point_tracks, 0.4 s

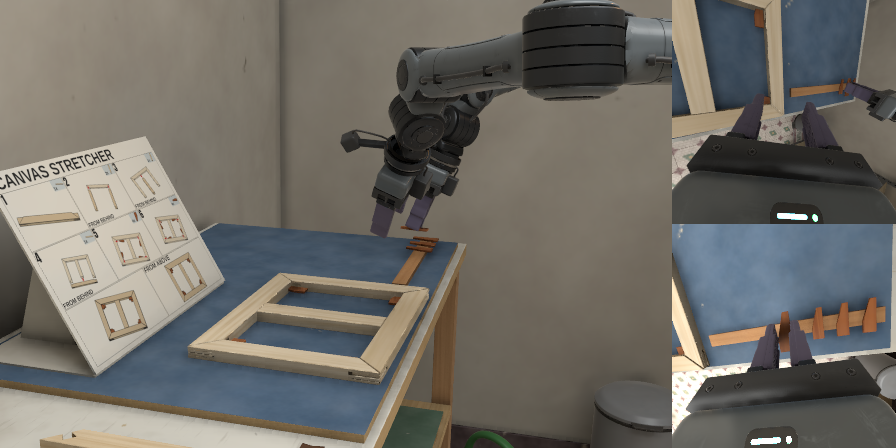R 160 -4 1536, -37 90 24, 28 -15 95, 19. L 85 -13 1241, -15 66 74, 45 -62 64, 54. Base. Camera 460, 1 -97 -24
0: (438.0, 166.6, 1.507)
1: (412.4, 222.5, 1.517)
2: (415.8, 219.7, 1.555)
10: (402.9, 162.5, 1.152)
11: (396.3, 201.5, 1.265)
12: (377.8, 229.6, 1.217)
base: (0.000, 0.000, 0.000)

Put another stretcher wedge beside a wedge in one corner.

0: (432.4, 159.9, 1.511)
1: (401.7, 207.6, 1.474)
2: (404.1, 213.6, 1.503)
10: (386.9, 192.7, 1.180)
11: (393.8, 194.4, 1.302)
12: (384.1, 230.0, 1.289)
